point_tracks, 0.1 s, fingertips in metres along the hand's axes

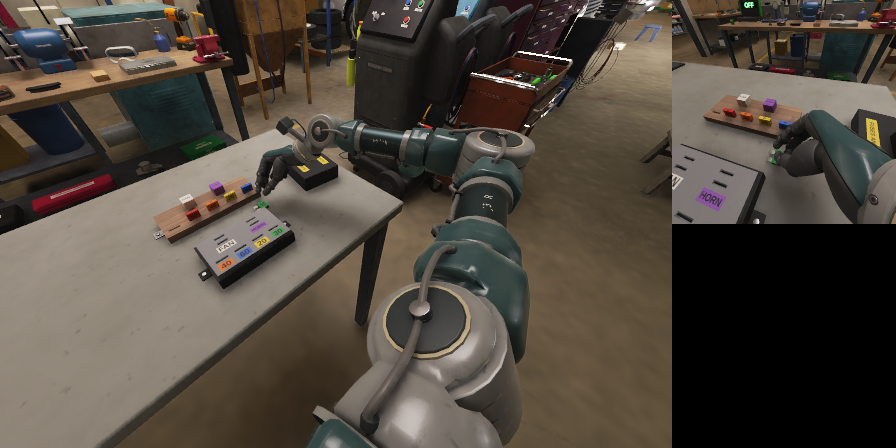R -182 -88 638, -43 86 28, -70 -51 49, 0, tips 16 42 123, 25 58 127, 5 46 122, -10 42 61, -21 40 54. Base. Camera 460, 0 -69 -72
0: (281.3, 144.6, 0.604)
1: (266.5, 190.5, 0.633)
2: (262.2, 187.1, 0.643)
3 thumb: (0.016, 0.042, 0.123)
4 index: (0.025, 0.058, 0.127)
5 middle: (0.005, 0.046, 0.122)
6 ring: (-0.010, 0.042, 0.061)
7 little: (-0.021, 0.040, 0.054)
base: (0.000, 0.000, 0.000)

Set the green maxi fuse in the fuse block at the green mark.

0: (281.3, 144.6, 0.604)
1: (272.4, 195.0, 0.621)
2: (256.8, 182.8, 0.656)
3 thumb: (0.014, -0.001, 0.125)
4 index: (0.018, 0.101, 0.125)
5 middle: (0.004, 0.041, 0.084)
6 ring: (-0.010, 0.041, 0.063)
7 little: (-0.021, 0.040, 0.057)
